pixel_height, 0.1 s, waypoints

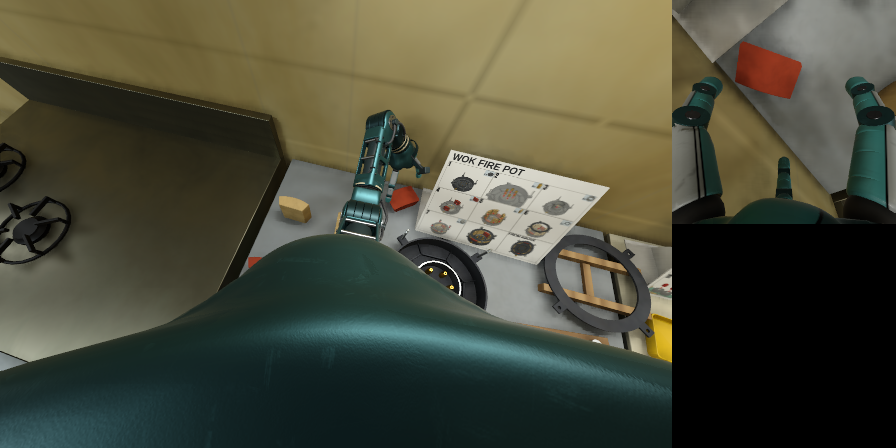R 200 679 474, 6 100 -7, -98 5 -18, 148, tips 0 -84 153, 73 42 153, -73 42 153. Base. Camera 808, 0 91 41, 100 0 0

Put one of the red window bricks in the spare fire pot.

R391184092500501500500t500500500i500500500m500500500 B501500500
